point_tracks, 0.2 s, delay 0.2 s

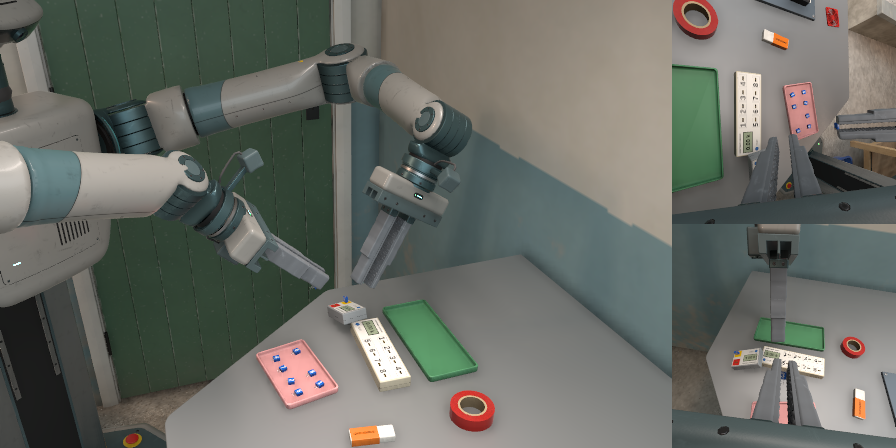R -30 77 919, 68 49 54, 35 44 -83, 9. L 47 83 974, -45 88 14, -77 -31 -55, 15. Camera 1492, -1 -89 -45
0: (254.6, 236.5, 0.854)
1: (312.1, 269.9, 0.931)
2: (318.3, 279.7, 0.908)
10: (399.5, 208.4, 0.958)
11: (356.1, 272.7, 0.965)
12: (372.8, 278.5, 0.984)

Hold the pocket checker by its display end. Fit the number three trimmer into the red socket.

0: (254.3, 236.0, 0.855)
1: (312.7, 270.9, 0.928)
2: (317.0, 277.8, 0.911)
10: (353.2, 203.3, 1.006)
11: (329.1, 276.7, 1.007)
12: (372.1, 272.9, 1.042)
